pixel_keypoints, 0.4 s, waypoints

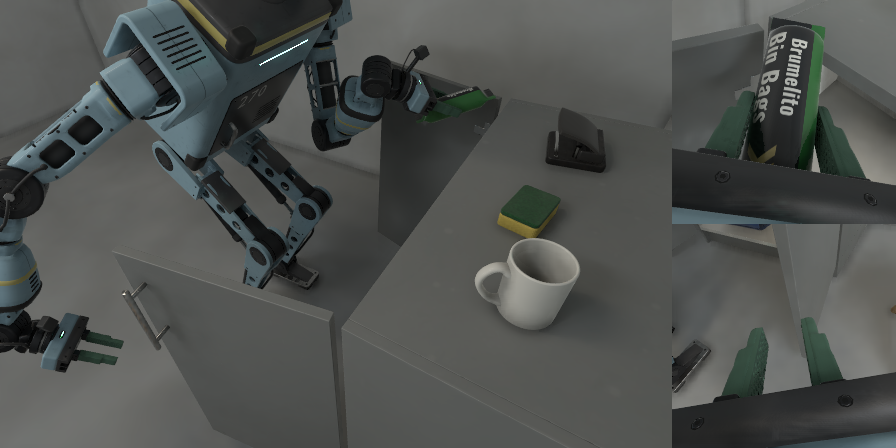R -492 284 918, 87 33 36, 7 64 -77, 30. L 283 -289 1010, 92 22 33, 8 72 -69, 50. Camera 1275, -4 -75 -66

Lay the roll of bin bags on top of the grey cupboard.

R219670500 L611258448655306447651287441
